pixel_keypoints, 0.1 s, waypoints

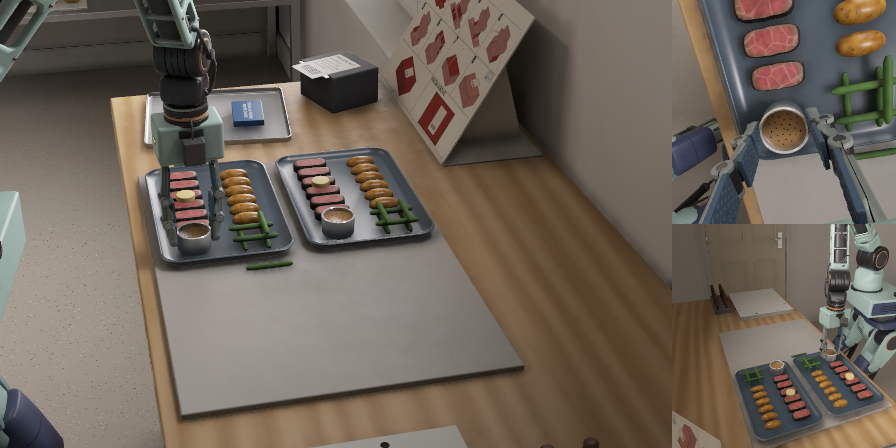R -215 5 1685, -1 87 50, 95 -15 27, 50. Base. Camera 894, 0 -87 -50

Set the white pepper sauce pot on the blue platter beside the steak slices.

R353399501331512500383500501 B500500500
